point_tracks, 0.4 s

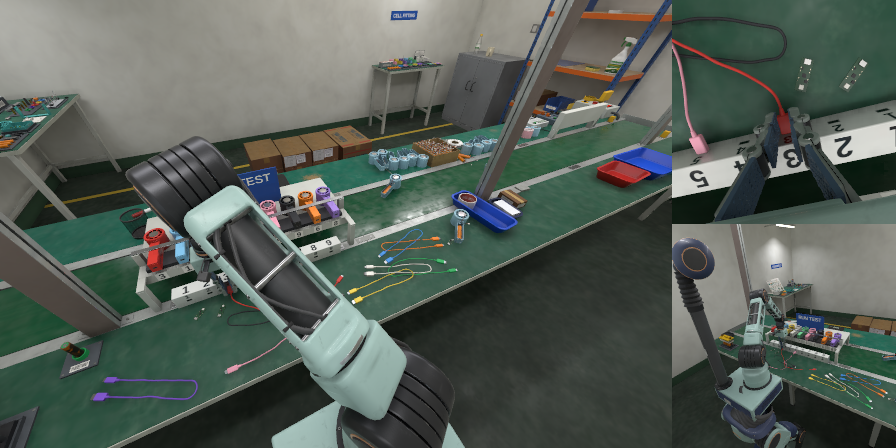R -337 201 785, 1 74 67, -91 29 -31, 15. Base. Camera 717, 0 -74 -67
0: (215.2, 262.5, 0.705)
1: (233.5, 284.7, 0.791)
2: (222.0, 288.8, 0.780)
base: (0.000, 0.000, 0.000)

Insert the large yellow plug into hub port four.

0: (215.2, 262.4, 0.704)
1: (235.8, 283.9, 0.792)
2: (219.6, 289.6, 0.777)
